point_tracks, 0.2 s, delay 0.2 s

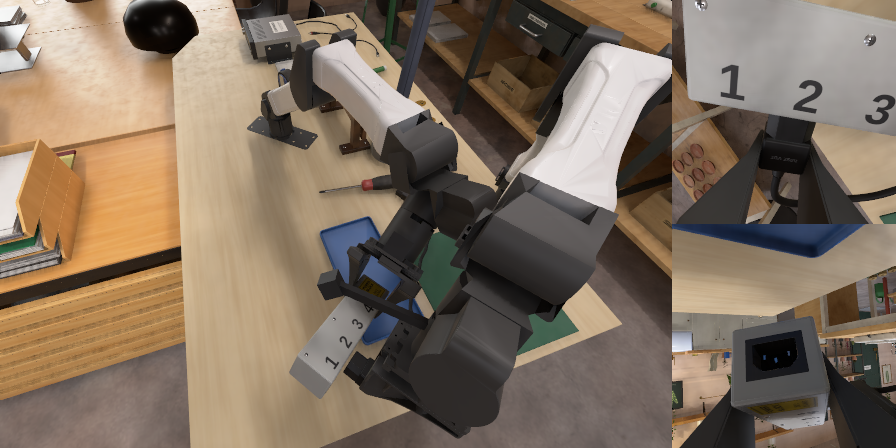R 43 119 469, -54 84 4, 81 53 -24, 50. L 45 188 377, -26 79 56, 50 -38 77, 29. Camera 553, -1 -57 -82
0: (406.2, 235.0, 0.464)
1: (344.7, 287.0, 0.477)
2: (382.4, 314.0, 0.460)
10: (409.7, 315.4, 0.310)
11: (378.9, 360.6, 0.396)
12: (362.5, 391.3, 0.358)

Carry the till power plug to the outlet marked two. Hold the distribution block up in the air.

0: (406.1, 234.9, 0.464)
1: (347.3, 288.9, 0.476)
2: (379.6, 311.9, 0.462)
10: (406.5, 313.7, 0.311)
11: (376.4, 363.0, 0.393)
12: (363.0, 387.0, 0.363)
